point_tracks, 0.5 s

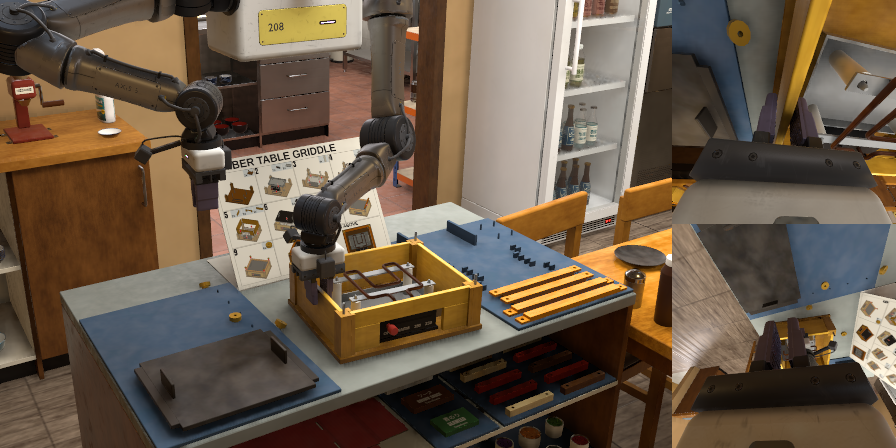R -231 -41 1434, 0 93 38, -42 -34 84, 13. L -35 142 1632, 1 92 38, 91 -17 38, 20. Base. Camera 846, 0 -92 -38
0: (200.3, 134.5, 1.389)
1: (207.0, 203.0, 1.421)
2: (201.8, 197.1, 1.448)
10: (316.8, 238.8, 1.586)
11: (326.7, 291.3, 1.640)
12: (308.7, 295.2, 1.625)
base: (0.000, 0.000, 0.000)

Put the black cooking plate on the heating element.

10: (316.7, 228.3, 1.578)
11: (326.7, 281.5, 1.631)
12: (308.5, 285.4, 1.616)
